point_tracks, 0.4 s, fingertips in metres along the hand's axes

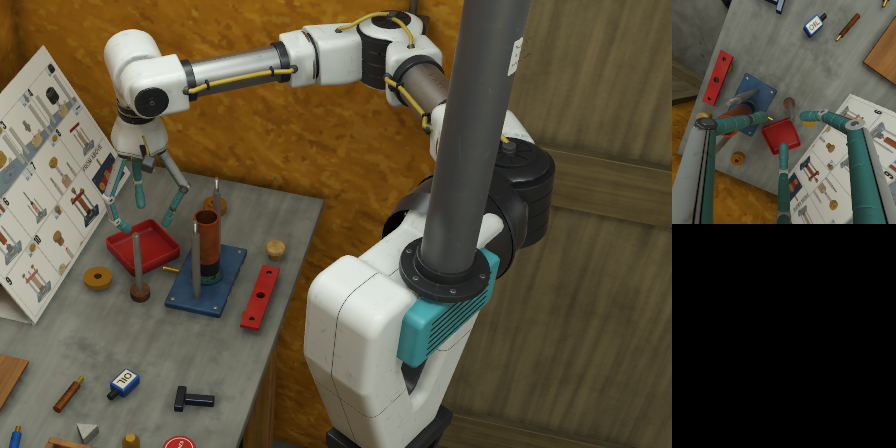R -310 -12 1617, -8 75 66, -97 -20 11, 56, tips 0 -34 199, 30 17 200, -30 17 200. Base. Camera 2078, 8 -75 -66
0: (139.8, 156.8, 1.538)
1: (165.9, 220.1, 1.613)
2: (121.1, 210.8, 1.621)
3 thumb: (0.000, -0.034, 0.199)
4 index: (0.030, 0.017, 0.200)
5 middle: (-0.030, 0.017, 0.200)
base: (0.000, 0.000, 0.000)

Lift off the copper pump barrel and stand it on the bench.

0: (193.1, 143.5, 1.565)
1: (216.5, 206.4, 1.640)
2: (172.3, 197.6, 1.648)
4 index: (0.029, 0.017, 0.200)
